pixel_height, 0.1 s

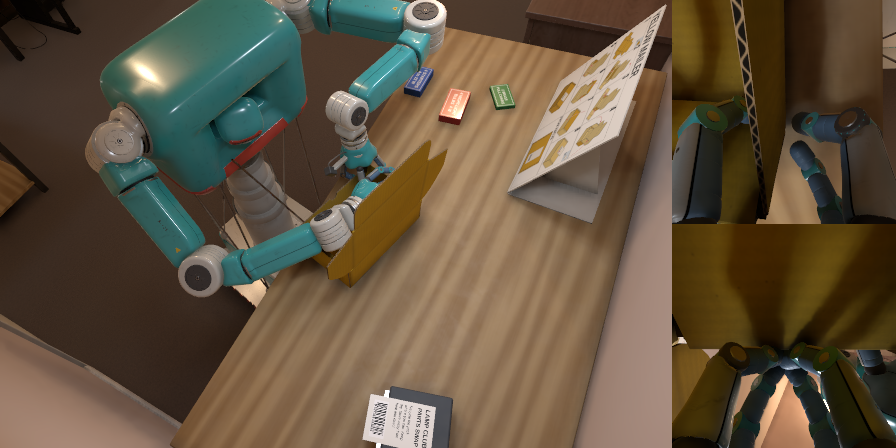R 40 838 660, 67 18 72, -44 -69 58, 2, tips 0 -7 121, 3 0 120, 0 8 122, -7 0 121. L -34 906 712, 11 99 -10, -99 11 -2, 30, tips 0 17 121, 27 0 123, 0 -26 122, -16 0 120. Base. Camera 939, -10 83 54, 99 12 0

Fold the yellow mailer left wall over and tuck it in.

R396178092499500501498t500505497i494500497m500489494r509500495 L364179032500500500470t500481488i464500478m500534479r526500481 B500500500
